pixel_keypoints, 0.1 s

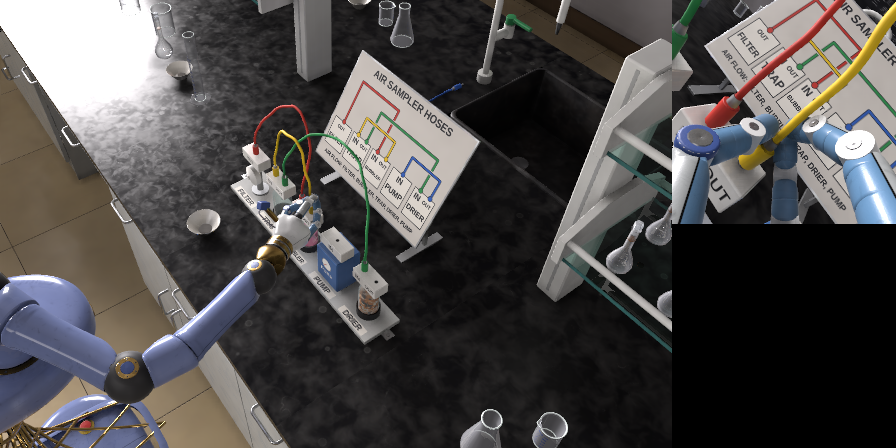R -56 -51 1549, 43 -65 63, 88 14 -45, 5, tips 0 -13 146, 7 6 147, -7 5 147. Base. Camera 2152, 0 -66 -76

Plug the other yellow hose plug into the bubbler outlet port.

R452518503472468502479469504t500502501i501499500m501499500
